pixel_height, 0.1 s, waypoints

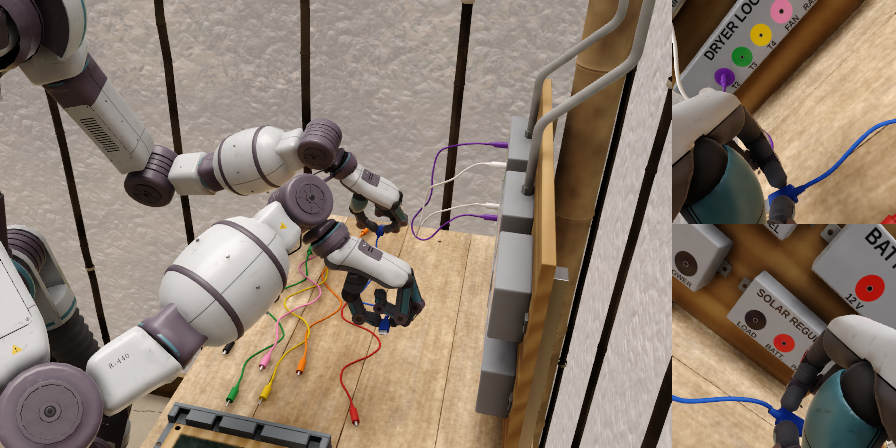R 85 719 850, 10 98 -15, 96 -13 -24, 3, tips 24 40 133, 27 72 135, 9 56 78. L 105 805 1285, 13 97 21, -97 8 24, 3, tips 24 -41 134, 27 -72 136, 9 -56 78. Base. Camera 872, 0 52 85, 100 0 0

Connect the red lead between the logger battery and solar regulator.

R413343089501494504497t502517492i503484491m500499501 L384234044486470503498t501490495i502509495m500500499 B500500500
